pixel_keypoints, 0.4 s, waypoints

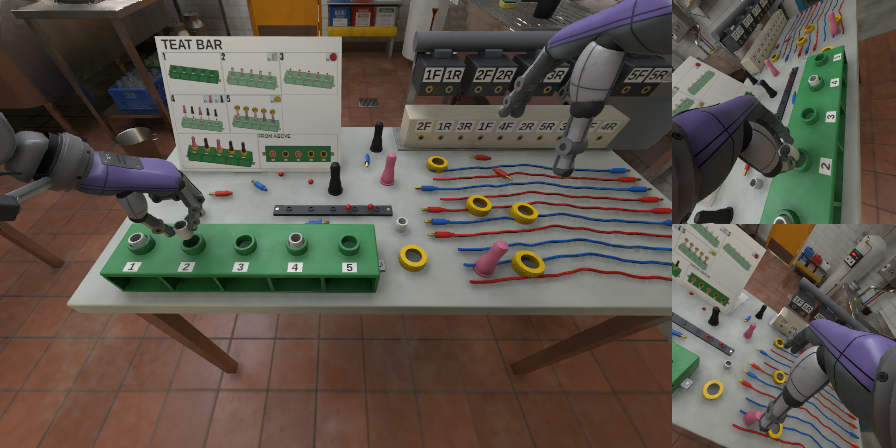R 227 -104 298, 0 64 77, 0 -77 64, 96, tips 15 -12 123, 23 106 124, 6 106 125, -10 40 66. L -247 1 414, 0 64 77, -80 46 -39, 16, tips 15 -31 124, 24 -61 125, 7 -62 125, -10 -43 56. Base. Head 0 50. Camera 1243, 0 -64 -76

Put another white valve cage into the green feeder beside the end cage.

R786155501t500500500i499500500m500500500r500500500 L304413517340508520353499506t502486496i498508497m500506498r500500500 B500500500
